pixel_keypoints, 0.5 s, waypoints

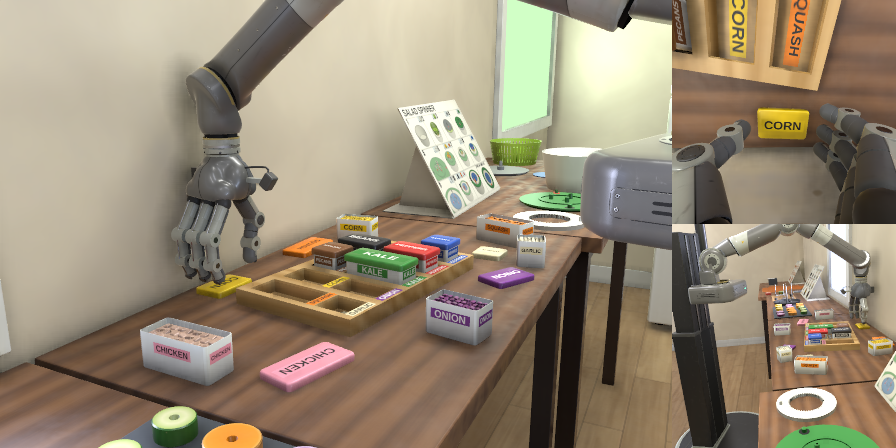R -182 59 1064, 1 98 22, -53 19 -83, 90, tips 0 -58 176, 30 55 178, 0 56 178, -30 56 178. Base. Camera 1220, -2 -97 -24

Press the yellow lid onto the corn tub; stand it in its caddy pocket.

R390478508409572500376593518t500512500i500488500m500488500r500488500 B500500500
